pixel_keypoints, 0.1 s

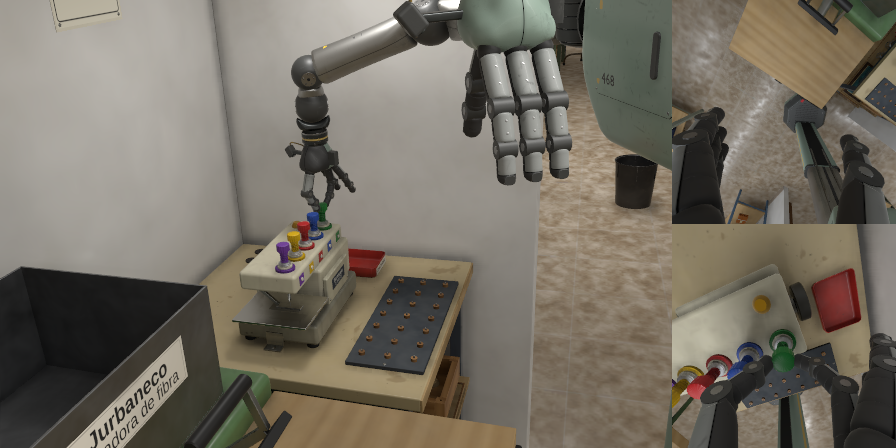R -34 -51 1643, 9 92 39, 59 -36 72, 20, tips 0 -20 145, 23 95 135, 0 17 146, -23 95 135. L 151 -77 642, 7 92 37, -16 -36 92, 126, tips 0 76 145, 23 -74 147, 0 -74 147, -23 -74 147. Base. Camera 803, -7 -92 -37

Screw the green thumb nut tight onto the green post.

R480394500481469506490464494t500515494i500493504m500477490r500493504 L664172500635347500694407500 B500500500
